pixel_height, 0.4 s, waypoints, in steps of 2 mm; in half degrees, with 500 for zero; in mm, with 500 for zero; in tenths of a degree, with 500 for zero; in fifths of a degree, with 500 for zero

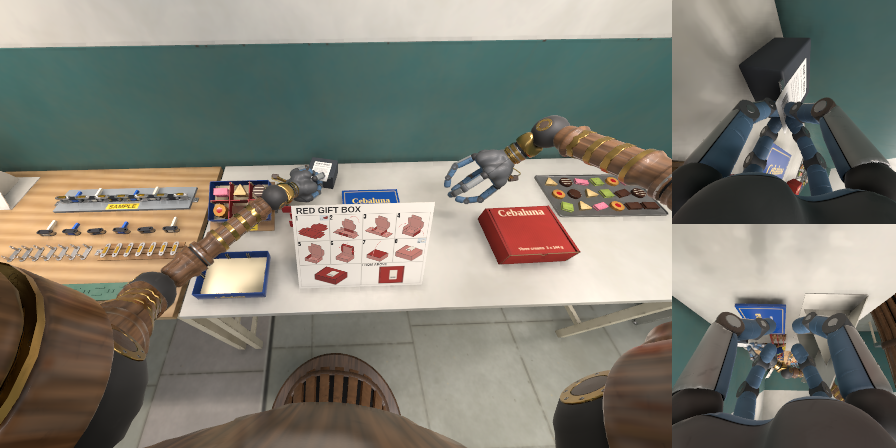R 404 642 582, -59 81 -1, -54 -41 -74, 40, tips 0 -30 179, 30 0 179, 0 30 178, -30 0 179. L -77 755 753, 43 47 77, -45 -62 64, 5, tips 0 13 178, 12 0 178, 0 -11 178, -15 1 178. Base. Head 5 55. Camera 1685, 0 82 57, 100 0 0

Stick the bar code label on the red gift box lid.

R454190521500500500501t500500500i500500500m500500500r500500500 L317177466500500500495t500492496i487500492m500513492r513497492 B500500500 E500500
